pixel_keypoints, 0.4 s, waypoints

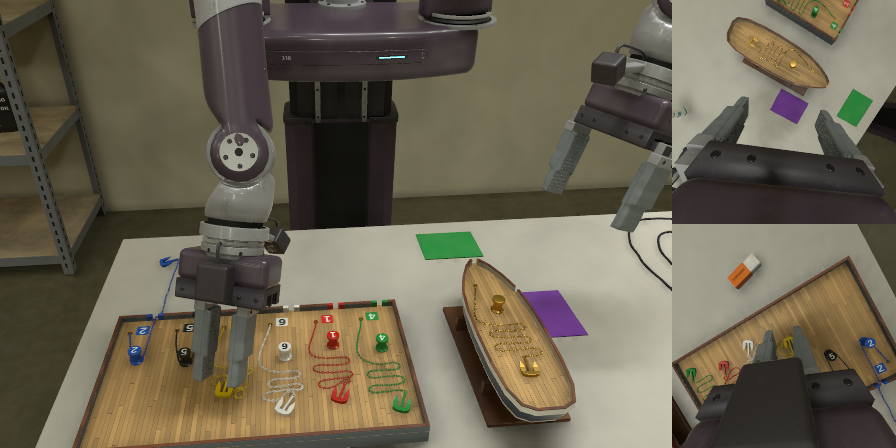R -119 151 586, -11 99 6, -97 -12 22, 27. L 284 -27 636, -32 89 32, -40 -43 81, 94. Camera 493, 0 -85 -52

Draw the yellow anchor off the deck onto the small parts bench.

R387561521405733523362728512
